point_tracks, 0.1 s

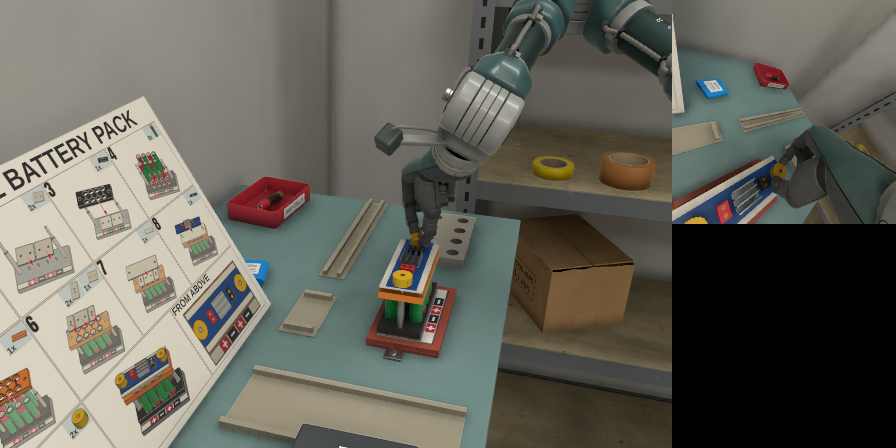R 113 12 921, -1 90 44, -30 -42 86, 8, tips 16 31 124, 16 63 125, 7 45 62, -10 43 56, -22 42 51. Base. Camera 517, 0 -90 -44
0: (424.6, 147.3, 0.869)
1: (423.2, 236.4, 0.910)
2: (415.0, 227.6, 0.933)
3: (0.016, 0.031, 0.124)
4: (0.016, 0.063, 0.125)
5: (0.007, 0.045, 0.062)
6: (-0.010, 0.043, 0.056)
7: (-0.022, 0.042, 0.051)
base: (0.000, 0.000, 0.000)

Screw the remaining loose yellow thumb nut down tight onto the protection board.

0: (423.2, 146.9, 0.867)
1: (421.1, 234.8, 0.912)
2: (415.0, 228.3, 0.929)
3: (0.019, 0.043, 0.120)
4: (0.017, 0.052, 0.121)
5: (0.007, 0.045, 0.063)
